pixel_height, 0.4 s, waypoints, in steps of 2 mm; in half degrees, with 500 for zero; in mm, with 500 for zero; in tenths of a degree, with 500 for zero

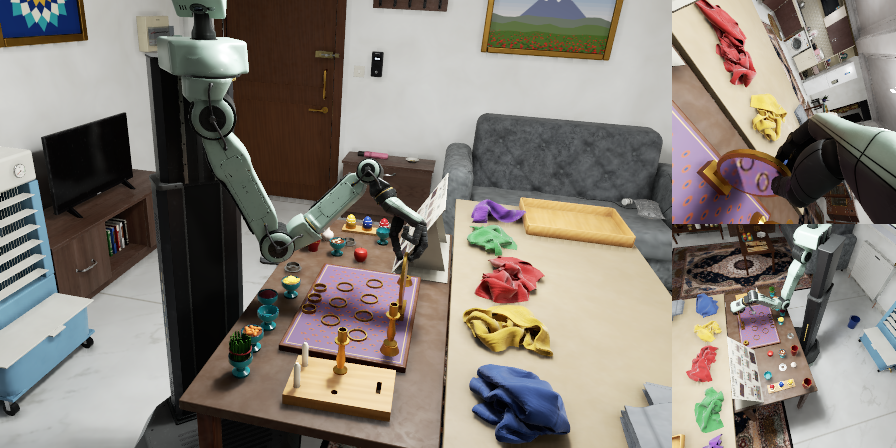R 232 651 1338, -5 89 -46, 98 -4 -20, 13, tips 19 38 148, 31 70 150, 7 70 150, -14 52 68. Base. Camera 1642, 2 39 92, 100 -5 0

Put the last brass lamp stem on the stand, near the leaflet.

R407243515501500500530t500486500i500515500m501516500r500497510 B500500500
